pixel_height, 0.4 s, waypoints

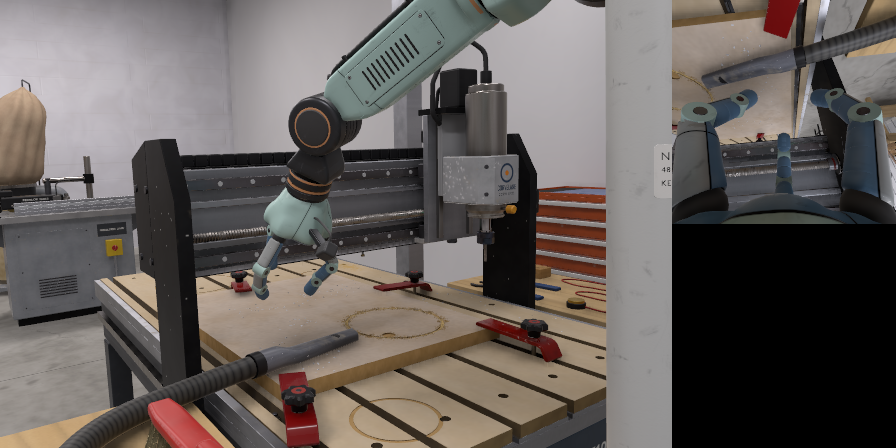R -85 186 805, -29 88 37, -95 -30 -4, 68, tips 0 -42 146, 36 21 147, -36 21 147. Camera 359, 0 13 99, 100 3 0

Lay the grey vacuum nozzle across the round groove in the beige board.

R268305134474542518499t500499500i500500500m500500500
